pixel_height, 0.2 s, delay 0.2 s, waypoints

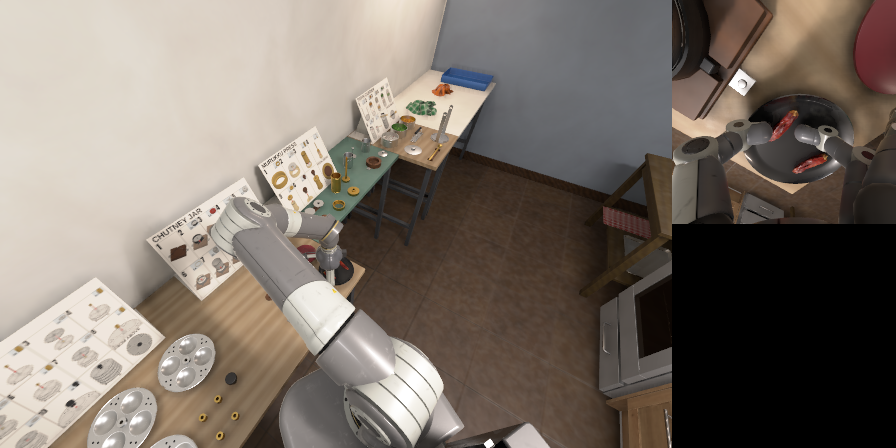R -26 962 602, 0 100 0, -8 0 100, 25, tips 0 -26 158, 30 125 157, 0 23 160, -30 122 160. Base. Camera 975, 0 74 67, 100 0 0

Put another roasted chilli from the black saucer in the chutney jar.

R328273009501500500489t500505500i500501499m500492500r500503497 B500500500
